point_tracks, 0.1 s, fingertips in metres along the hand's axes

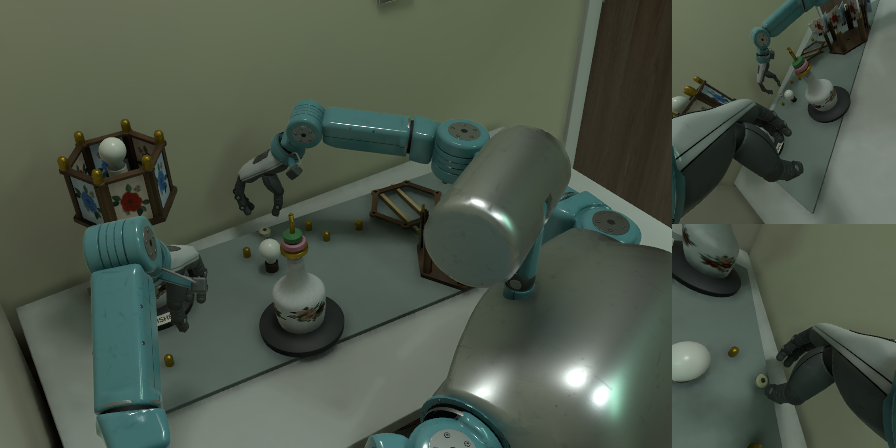R -148 -31 1460, 5 80 60, -96 -13 26, 40, tips 15 19 124, 24 75 125, 6 75 125. L -209 120 1038, 5 79 61, -12 61 -79, 42, tips 15 -18 124, 24 -75 126, 6 -75 125. Base. Camera 927, -5 -80 -60
0: (254.0, 156.2, 1.388)
1: (275.2, 209.4, 1.453)
2: (247.1, 205.5, 1.468)
3 thumb: (0.015, 0.019, 0.124)
4 index: (0.024, 0.075, 0.125)
5 middle: (0.006, 0.075, 0.125)
10: (172.4, 241.9, 0.965)
11: (181.6, 323.4, 1.014)
12: (193.8, 292.7, 1.063)
13 thumb: (0.015, -0.018, 0.124)
14 index: (0.024, -0.075, 0.126)
15 middle: (0.006, -0.075, 0.125)
base: (0.000, 0.000, 0.000)

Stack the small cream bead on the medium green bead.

0: (254.4, 157.3, 1.391)
1: (275.4, 210.5, 1.455)
2: (247.3, 206.6, 1.471)
10: (172.6, 243.2, 0.968)
11: (181.5, 324.6, 1.016)
12: (193.8, 293.9, 1.065)
15 middle: (0.006, -0.076, 0.125)
